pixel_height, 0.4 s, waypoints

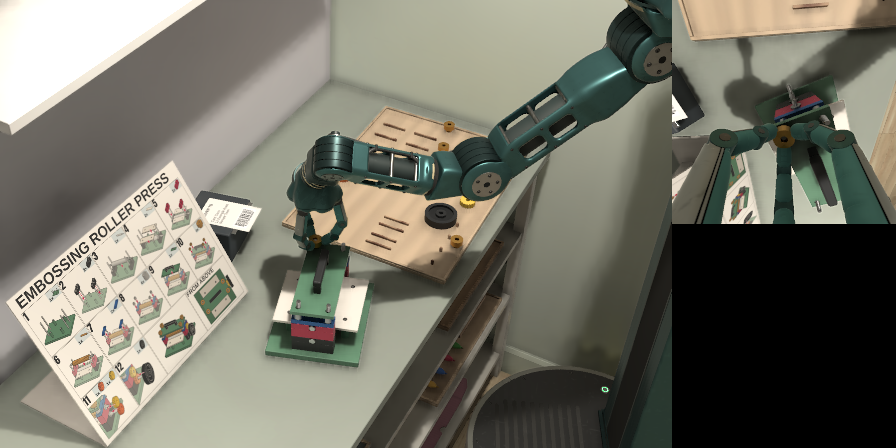R -26 1168 1331, 1 100 0, 47 0 -88, 19, tips 0 -18 151, 15 9 151, -16 9 151. Base. Camera 1303, 1 65 76, 100 -1 0

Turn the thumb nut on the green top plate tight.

R314237135500535500485t500519490i476486484m524486484 B500500500
